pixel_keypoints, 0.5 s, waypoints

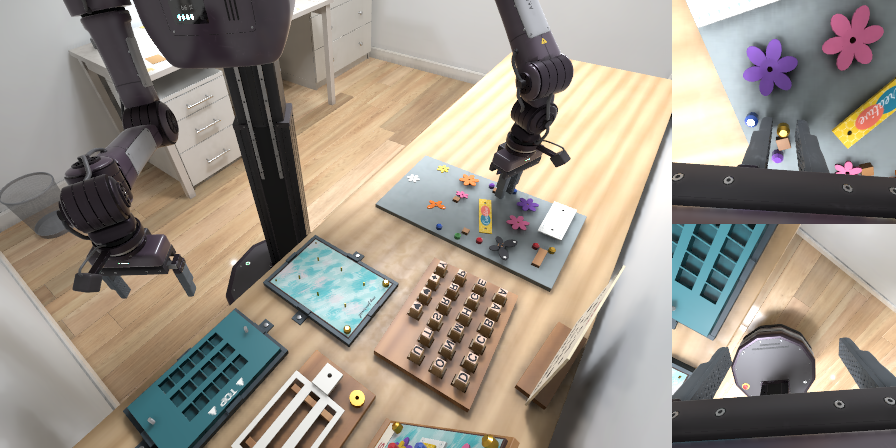R -318 116 658, 5 69 72, -100 4 3, 110. L 411 -81 901, 5 69 72, -86 39 -32, 23. Base. Camera 646, -5 -69 -72

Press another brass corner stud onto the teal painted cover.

R291529499357593499286596499 L681390505663454509669449501 B500500500
